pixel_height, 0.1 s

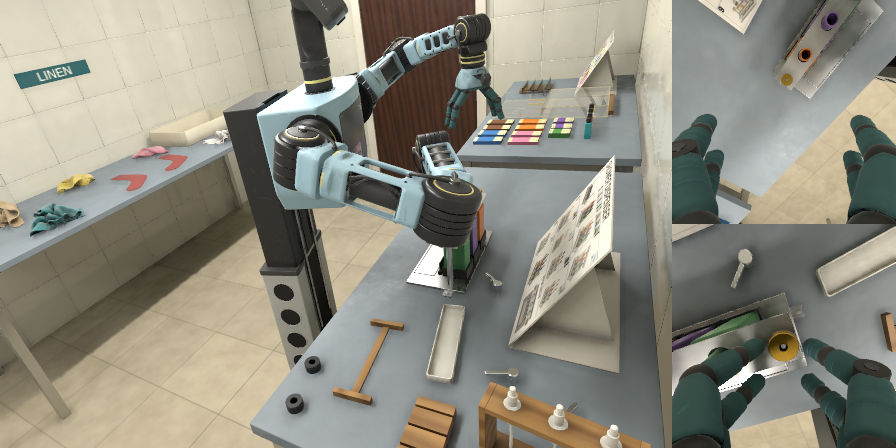R 167 538 897, 2 100 -4, -74 -1 -67, 33, tips 19 -25 131, 19 24 131, -19 24 131, -19 -26 131. L 321 339 1152, 0 100 0, -99 0 -10, 112, tips 19 66 131, 19 -67 131, -19 -66 131, -19 66 131. Base. Camera 686, -8 46 89, 99 17 0

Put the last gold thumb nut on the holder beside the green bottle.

R439237149504433503499t500500500i500500500m500500500r500500500 L473117347500500500499t500500500i500500500m500500500r500499500
